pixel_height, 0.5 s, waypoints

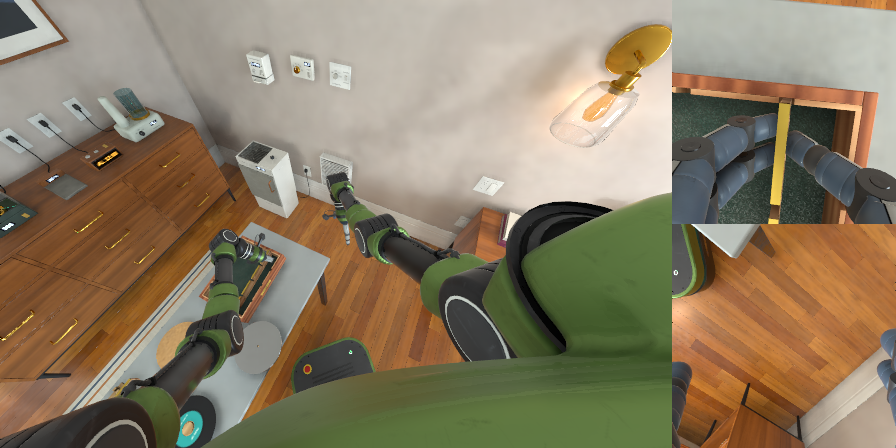R 29 865 535, 0 100 0, -32 0 95, 126, tips 0 -75 146, 12 74 147, -12 74 147. L -307 908 416, 9 94 34, 91 7 -42, 0, tips 0 7 144, 12 -10 147, -12 -9 147. Base. Camera 1009, 0 84 54, 100 0 0

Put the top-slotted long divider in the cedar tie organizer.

R341227145 L266255090494500503500t500479488i500519492m500518491 B500500500
